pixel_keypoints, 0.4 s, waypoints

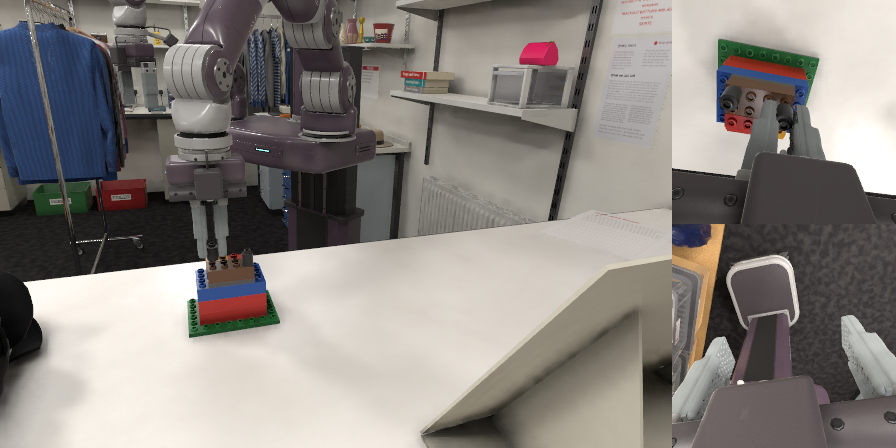R -452 -283 1012, -3 94 35, -77 -24 59, 94. L -170 30 604, -3 94 34, -95 9 -31, 14. Base. Camera 364, 3 -94 -34

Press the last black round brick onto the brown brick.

R297231500 L368407500366537502386534497 B499500500
